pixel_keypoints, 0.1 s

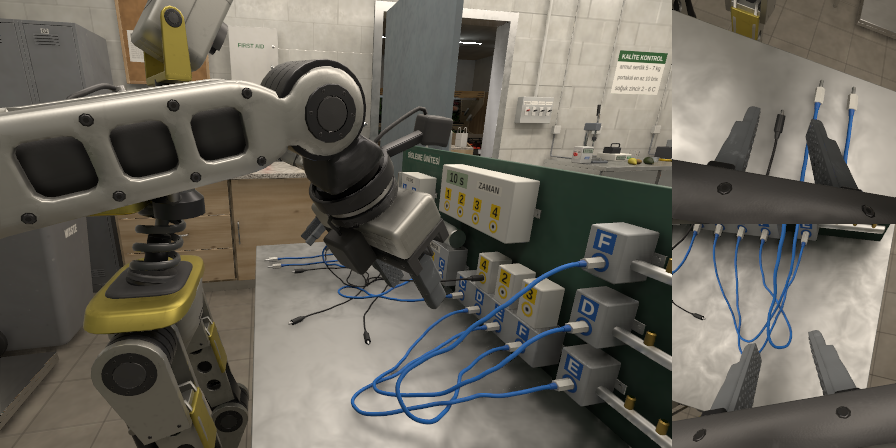R 78 62 357, 46 68 57, 60 24 -77, 45. L -83 42 1025, -64 77 -1, -33 -27 90, 44. Base. Camera 445, 1 -96 -29

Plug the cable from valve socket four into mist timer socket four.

R526464500 L499486503471526510475537509 B500500500
